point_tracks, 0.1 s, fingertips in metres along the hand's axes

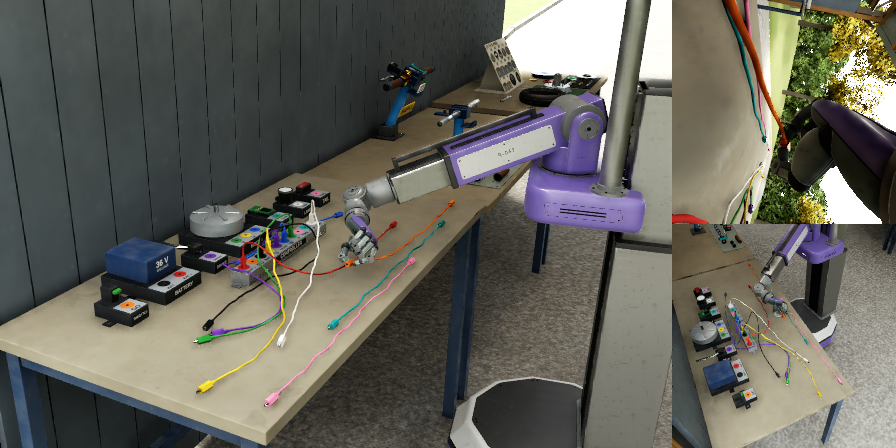R 31 101 1775, -55 69 -47, 72 12 -68, 0, tips 17 35 105, 19 59 104, 7 33 70, -8 29 65, -17 31 57. Base. Camera 805, 1 -93 -37
0: (373.6, 230.0, 1.831)
1: (344.8, 263.3, 1.782)
2: (350.8, 264.6, 1.768)
3 thumb: (0.017, 0.035, 0.105)
4 index: (0.019, 0.059, 0.104)
5 middle: (0.007, 0.033, 0.070)
6 ring: (-0.008, 0.029, 0.065)
7 little: (-0.017, 0.031, 0.057)
base: (0.000, 0.000, 0.000)

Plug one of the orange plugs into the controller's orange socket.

0: (372.9, 229.1, 1.824)
1: (336.2, 256.6, 1.787)
2: (340.5, 257.7, 1.770)
3 thumb: (0.018, 0.050, 0.094)
4 index: (0.021, 0.045, 0.096)
5 middle: (0.007, 0.033, 0.071)
6 ring: (-0.008, 0.029, 0.064)
7 little: (-0.016, 0.031, 0.057)
